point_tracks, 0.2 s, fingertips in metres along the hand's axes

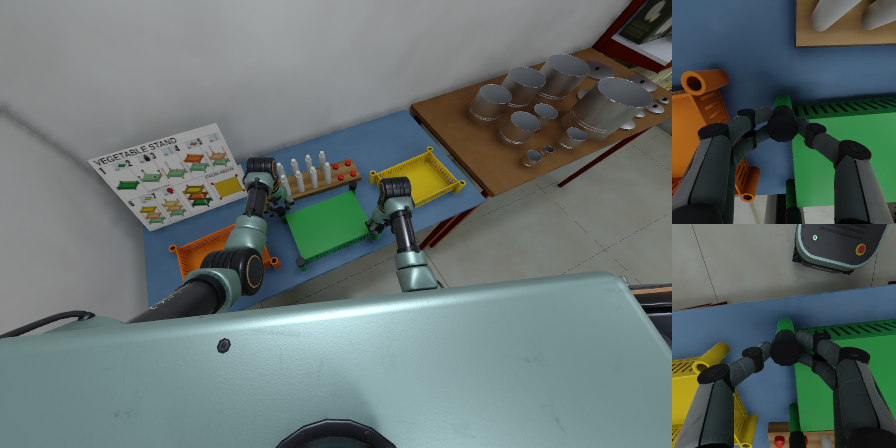R 160 12 820, 0 45 89, -93 32 -16, 23, tips 0 -20 145, 12 20 147, -12 20 146. L -210 -52 852, 0 45 89, 96 -25 12, 23, tips 0 20 145, 12 -20 146, -12 -20 146. Base. Camera 827, 0 -45 -89
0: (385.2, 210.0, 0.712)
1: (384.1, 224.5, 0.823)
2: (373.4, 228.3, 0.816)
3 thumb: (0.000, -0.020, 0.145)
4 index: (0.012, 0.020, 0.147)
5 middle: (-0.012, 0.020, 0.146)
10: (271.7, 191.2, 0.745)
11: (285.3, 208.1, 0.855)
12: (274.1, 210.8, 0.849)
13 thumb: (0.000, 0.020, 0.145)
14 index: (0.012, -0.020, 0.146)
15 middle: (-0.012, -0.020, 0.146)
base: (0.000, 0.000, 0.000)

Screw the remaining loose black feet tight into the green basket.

0: (385.3, 210.1, 0.712)
1: (382.7, 227.0, 0.818)
2: (374.9, 226.3, 0.820)
3 thumb: (0.000, -0.011, 0.142)
4 index: (0.012, 0.012, 0.144)
5 middle: (-0.012, 0.012, 0.144)
10: (271.7, 191.4, 0.745)
11: (283.3, 210.3, 0.850)
12: (276.1, 209.1, 0.853)
13 thumb: (0.000, 0.011, 0.142)
14 index: (0.012, -0.012, 0.144)
15 middle: (-0.012, -0.012, 0.144)
